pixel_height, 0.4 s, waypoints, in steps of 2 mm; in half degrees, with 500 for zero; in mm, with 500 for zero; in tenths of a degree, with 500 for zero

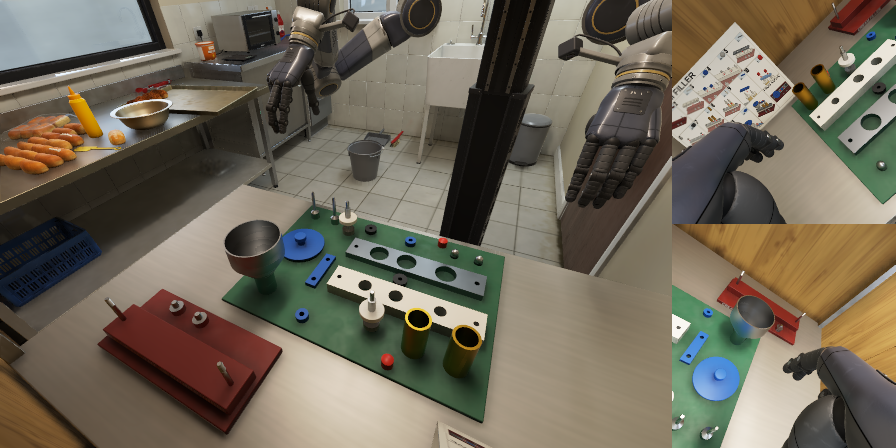R -94 229 661, 0 100 0, -60 0 -80, 96, tips 15 -12 123, 23 106 124, 6 106 125, -10 40 66, -21 39 60. L 385 273 430, 1 100 0, 60 0 80, 96, tips 15 12 123, 21 -106 124, 4 -106 125, -13 -107 122, -28 -104 102. Base. Camera 1321, -3 63 78, 100 6 0

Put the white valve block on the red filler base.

R298117546500500500500t500500500i500500500m500500500r500500500l500500499 L581179524 B501491514
